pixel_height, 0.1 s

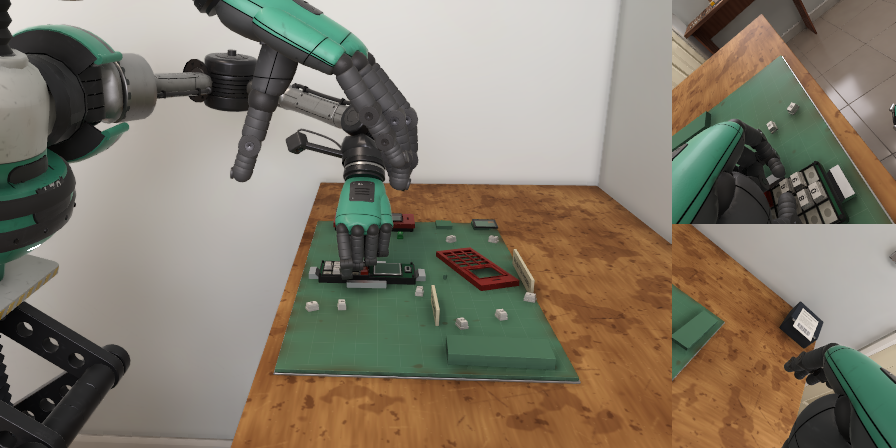R -13 110 479, 0 100 0, 100 0 -7, 96, tips 15 -12 123, 21 106 124, 4 106 125, -13 107 122, -28 104 102. L 16 350 848, -5 100 -1, 5 1 100, 7, tips 17 -31 107, 18 -63 108, 7 -43 69, -10 -40 61, -22 -40 56. Base. Camera 365, 0 31 95, 100 0 0

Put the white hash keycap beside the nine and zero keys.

R319166255 L347272019500500500499t500499500i500501499m499500505r500499503l500500502 B500500500
